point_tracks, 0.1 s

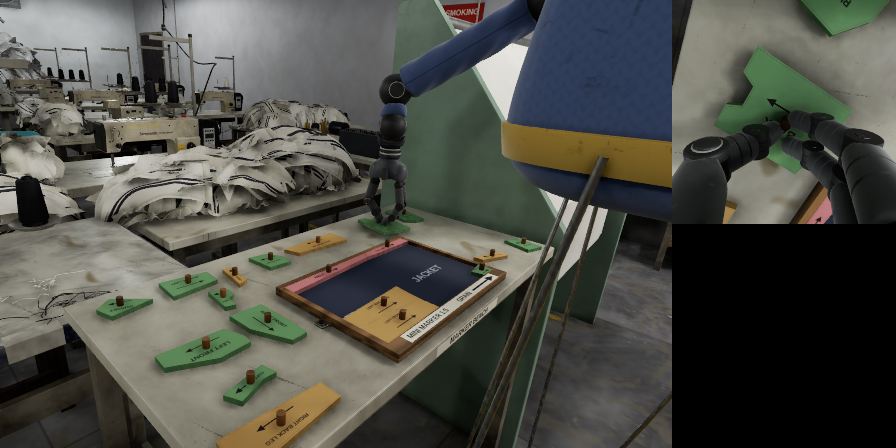R 143 -21 1240, -5 94 33, 94 16 -31, 1, tips 0 -13 177, 15 14 179, -15 8 177. Base. Camera 427, 5 -94 -33
0: (386.8, 176.3, 1.200)
1: (379.6, 215.3, 1.243)
2: (386.6, 216.4, 1.237)
3: (0.000, -0.013, 0.177)
4: (0.015, 0.014, 0.179)
5: (-0.015, 0.008, 0.177)
base: (0.000, 0.000, 0.000)

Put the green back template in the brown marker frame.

0: (387.4, 169.8, 1.193)
1: (380.4, 209.2, 1.236)
2: (387.0, 210.2, 1.230)
3: (0.000, -0.009, 0.175)
4: (0.015, 0.008, 0.177)
5: (-0.015, 0.009, 0.177)
